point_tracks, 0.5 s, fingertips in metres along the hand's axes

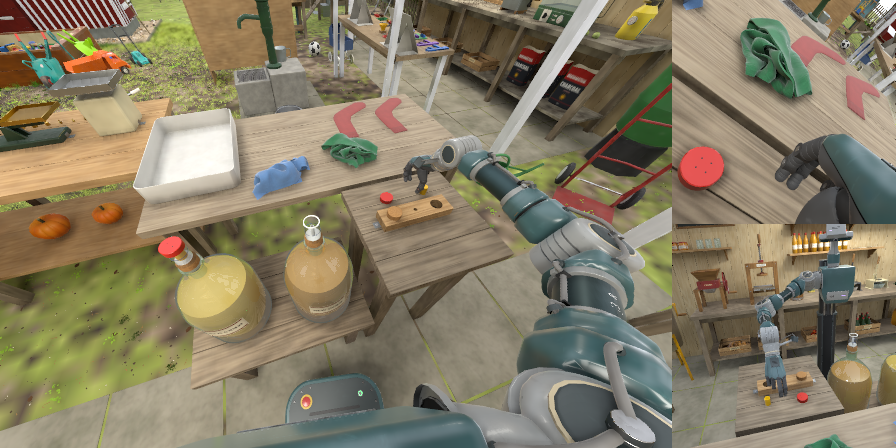R 267 -139 778, 0 61 79, -30 -76 58, 50, tips 15 14 124, 24 79 125, 7 79 125, -10 40 66, -21 39 59. Base. Camera 598, 0 -61 -79
0: (422.8, 153.3, 0.682)
1: (417.1, 189.7, 0.757)
2: (407.0, 176.5, 0.798)
3 thumb: (0.015, 0.014, 0.124)
4 index: (0.024, 0.079, 0.125)
5 middle: (0.007, 0.079, 0.125)
6 ring: (-0.010, 0.040, 0.066)
7 little: (-0.021, 0.039, 0.059)
base: (0.000, 0.000, 0.000)

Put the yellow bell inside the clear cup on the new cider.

0: (433.0, 150.1, 0.687)
1: (423.3, 185.1, 0.766)
2: (418.5, 174.7, 0.798)
3 thumb: (0.016, 0.028, 0.123)
4 index: (0.023, 0.069, 0.124)
5 middle: (0.006, 0.070, 0.124)
7 little: (-0.022, 0.039, 0.059)
